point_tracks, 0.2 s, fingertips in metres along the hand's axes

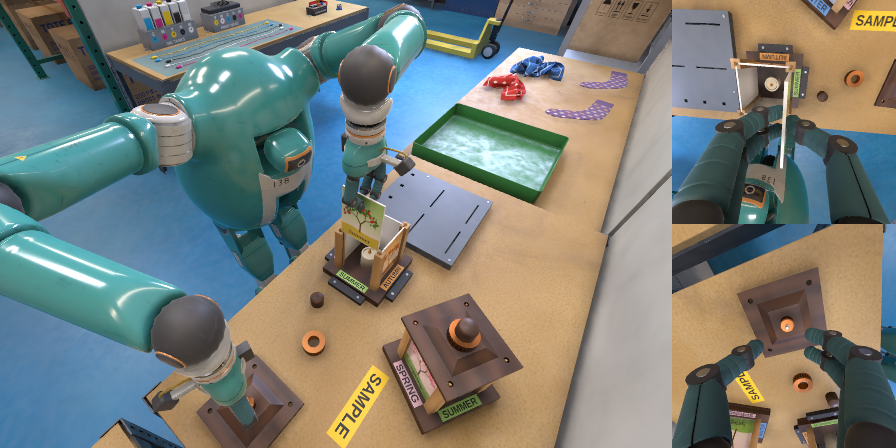R -155 274 509, 1 69 73, -59 -59 56, 45, tips 0 -32 145, 12 31 147, -12 30 146. L 51 -42 590, 5 63 77, -62 63 -48, 0, tips 0 9 145, 12 -6 146, -12 -6 146. Base. Camera 647, 1 -68 -73
0: (218.0, 366.7, 0.422)
1: (247.2, 411.7, 0.491)
2: (230.3, 375.8, 0.527)
3 thumb: (0.000, -0.032, 0.145)
4 index: (0.012, 0.031, 0.147)
5 middle: (-0.012, 0.030, 0.146)
10: (363.9, 147.7, 0.497)
11: (359.2, 203.5, 0.585)
12: (365.4, 197.1, 0.595)
13 thumb: (0.000, 0.009, 0.145)
14 index: (0.012, -0.006, 0.146)
15 middle: (-0.012, -0.006, 0.146)
base: (0.000, 0.000, 0.000)

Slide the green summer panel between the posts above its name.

0: (218.0, 366.5, 0.422)
1: (247.2, 411.7, 0.491)
2: (230.3, 375.7, 0.527)
3 thumb: (0.000, -0.031, 0.145)
4 index: (0.012, 0.030, 0.146)
10: (364.5, 149.0, 0.498)
11: (359.7, 204.1, 0.587)
12: (365.8, 197.8, 0.596)
13 thumb: (0.000, -0.002, 0.139)
14 index: (0.012, 0.003, 0.142)
15 middle: (-0.012, 0.002, 0.142)
